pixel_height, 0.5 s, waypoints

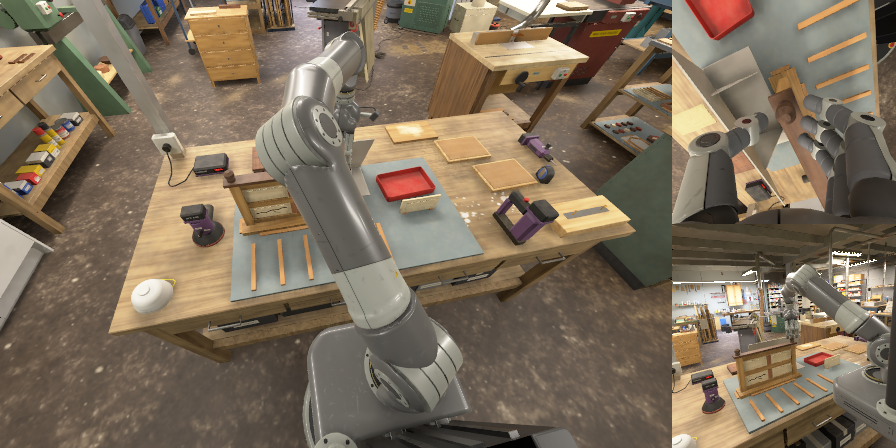R 21 527 694, -1 100 0, -25 0 -97, 44, tips 0 -34 176, 30 33 178, 0 33 178, -30 33 178. Base. Head -11 53. Camera 846, 0 80 60, 100 0 0

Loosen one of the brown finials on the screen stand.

R341156297500530499486t500506500i500487500m500487500r500487500 B500500500
